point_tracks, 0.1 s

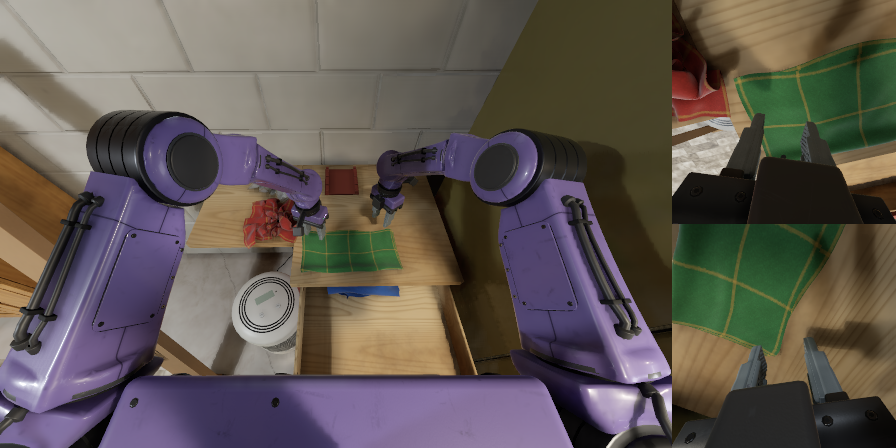R 155 -20 760, -1 64 77, -60 -62 51, 43. L -68 27 727, 6 59 81, 91 29 -28, 42. Base. Head 0 54. Camera 1530, 0 -58 -81
0: (387.2, 190.6, 0.668)
1: (387.3, 222.8, 0.744)
2: (374.2, 211.7, 0.776)
10: (308.0, 207.6, 0.630)
11: (322.5, 234.2, 0.718)
12: (305.6, 228.5, 0.736)
base: (0.000, 0.000, 0.000)
head: (-0.001, 0.949)

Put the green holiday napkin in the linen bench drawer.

0: (387.2, 190.9, 0.669)
1: (387.4, 223.1, 0.745)
2: (374.3, 212.0, 0.777)
10: (308.1, 207.6, 0.629)
11: (322.6, 234.2, 0.718)
12: (305.7, 228.5, 0.735)
base: (0.000, 0.000, 0.001)
head: (-0.001, 0.946)
